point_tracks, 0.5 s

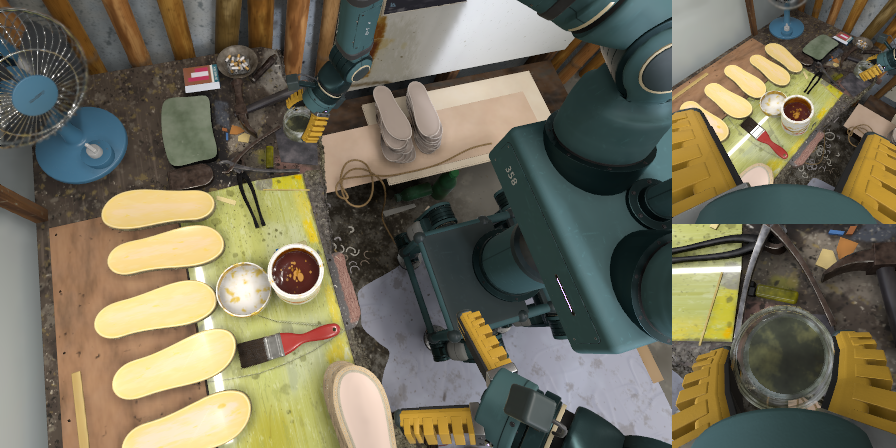R -83 -239 902, -58 47 67, -41 -88 26, 66. L 101 150 410, -74 -31 60, 61 -68 40, 87. Camera 885, 7 -31 -95
0: (328.5, 85.1, 0.821)
1: (306.7, 136.2, 0.891)
2: (292.6, 106.6, 0.913)
10: (549.7, 436.2, 0.339)
11: (453.7, 324.3, 0.432)
12: (402.0, 407.5, 0.389)

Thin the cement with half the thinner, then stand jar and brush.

0: (327.2, 99.7, 0.875)
1: (304.8, 143.1, 0.947)
2: (295.1, 121.8, 0.964)
10: (549.4, 436.3, 0.339)
11: (453.5, 324.4, 0.432)
12: (401.7, 407.6, 0.389)
